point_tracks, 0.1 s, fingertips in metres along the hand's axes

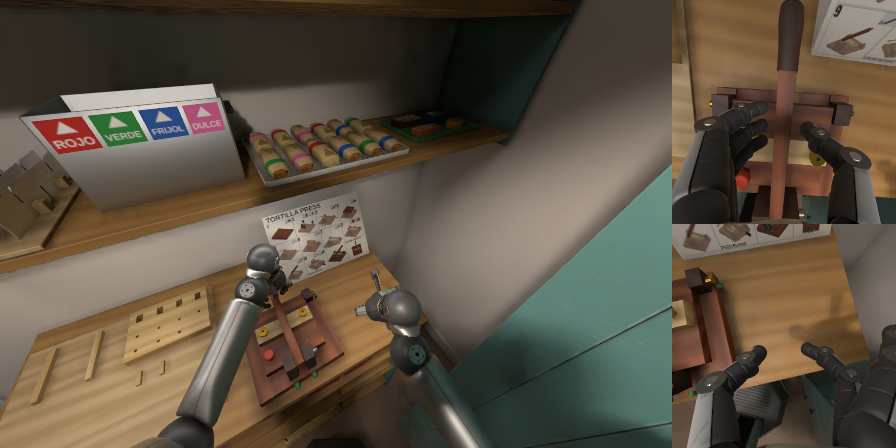R 111 247 685, -11 31 94, 95 -26 20, 39, tips 0 -30 145, 23 102 129, 0 28 147, -23 102 129. L -202 232 730, -10 62 77, 87 -32 38, 37, tips 0 28 145, 23 -26 146, 0 -26 146, -23 -26 146. Base. Head 0 41. Camera 811, 0 -75 -66
0: (383.6, 305.5, 0.572)
1: (362.2, 307.1, 0.680)
2: (380.0, 300.7, 0.691)
3 thumb: (0.000, -0.030, 0.145)
4 index: (0.023, 0.102, 0.129)
5 middle: (0.000, 0.028, 0.147)
6 ring: (-0.023, 0.102, 0.129)
10: (268.4, 278.2, 0.637)
11: (281.3, 290.4, 0.741)
12: (264.4, 298.0, 0.720)
13 thumb: (0.000, 0.028, 0.145)
14 index: (0.023, -0.026, 0.146)
15 middle: (0.000, -0.026, 0.146)
16 ring: (-0.023, -0.026, 0.146)
base: (0.000, 0.000, 0.000)
head: (-0.001, 0.717)

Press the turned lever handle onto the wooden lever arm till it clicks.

0: (383.6, 305.4, 0.572)
1: (362.2, 307.0, 0.680)
2: (380.0, 300.7, 0.691)
3 thumb: (0.000, -0.029, 0.145)
4 index: (0.023, 0.102, 0.130)
5 middle: (0.000, 0.027, 0.147)
6 ring: (-0.023, 0.102, 0.130)
10: (268.3, 278.1, 0.638)
11: (281.3, 290.4, 0.741)
12: (264.3, 298.0, 0.720)
14 index: (0.023, -0.026, 0.147)
15 middle: (0.000, -0.026, 0.147)
16 ring: (-0.023, -0.026, 0.147)
